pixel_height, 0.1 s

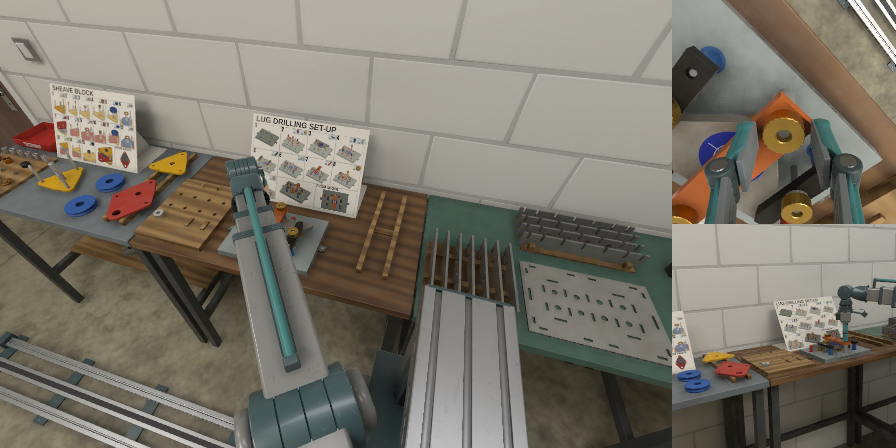R -223 683 615, 0 100 0, -86 0 -50, 40. Base. Camera 786, 0 72 70, 100 0 0

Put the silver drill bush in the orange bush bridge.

R252226126500497500500
